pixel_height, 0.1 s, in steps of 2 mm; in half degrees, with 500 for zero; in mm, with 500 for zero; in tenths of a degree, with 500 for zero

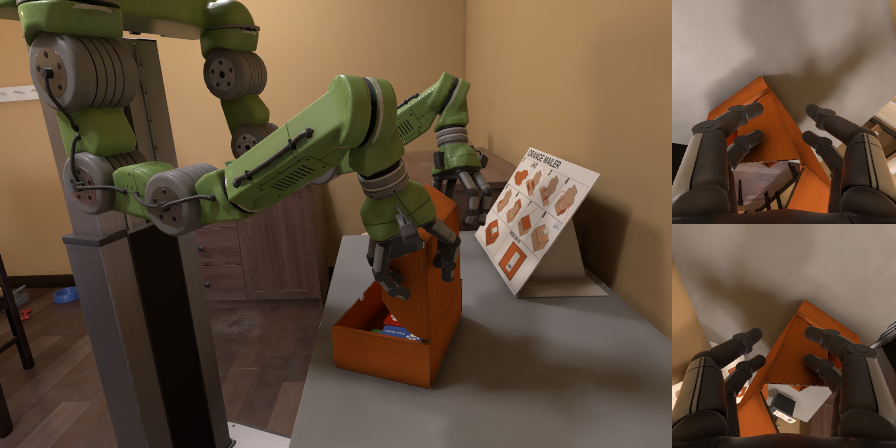R 103 257 575, 31 92 22, -94 33 -5, 46, tips 18 -31 147, 18 31 146, -18 32 147, -18 -31 147. L 226 256 814, 1 93 -38, 51 -33 -79, 46, tips 19 31 147, 18 -31 147, -18 -32 147, -18 31 147. Base. Camera 1255, -2 29 96, 100 7 0

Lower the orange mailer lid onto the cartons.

R416272497498496497501t500500500i500499500m500499500r500501500 L453224497499504496501t500500500i500500500m500501500r500500500 B500500500
